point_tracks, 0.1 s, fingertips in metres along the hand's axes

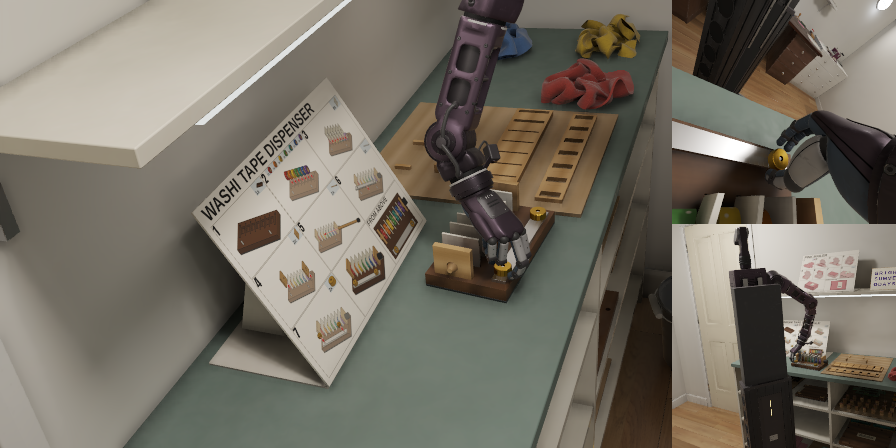R 249 60 1243, 9 86 51, 59 37 -72, 33, tips 13 17 104, 20 62 106, 5 62 105, -8 34 53, -18 33 47. Base. Camera 785, -14 -84 -53
0: (503.9, 192.6, 1.182)
1: (490.0, 256.3, 1.262)
2: (516.0, 270.7, 1.224)
3 thumb: (0.013, 0.017, 0.104)
4 index: (0.020, 0.062, 0.106)
5 middle: (0.005, 0.062, 0.105)
6 ring: (-0.008, 0.034, 0.053)
7 little: (-0.018, 0.033, 0.047)
base: (0.000, 0.000, 0.000)

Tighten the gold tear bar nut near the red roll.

0: (502.7, 192.7, 1.182)
1: (486.4, 260.7, 1.254)
2: (521.1, 267.1, 1.229)
6 ring: (-0.008, 0.034, 0.055)
7 little: (-0.017, 0.033, 0.050)
